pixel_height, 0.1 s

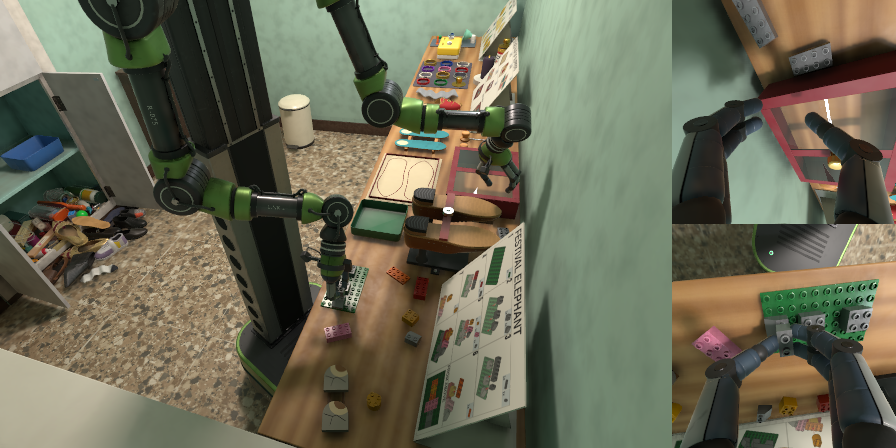R -58 810 658, 3 99 10, 30 -10 95, 9, tips 0 -12 144, 12 14 146, -12 14 146. L 438 740 977, 30 95 1, -71 22 67, 47, tips 0 32 145, 12 -31 146, -12 -32 146. Base. Camera 869, -5 66 75, 100 8 0

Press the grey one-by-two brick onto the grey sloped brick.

R337290056500500500491t500526485i500476489m500477489 L500184131506545499501t500500500i500500500m500500500 B500500500
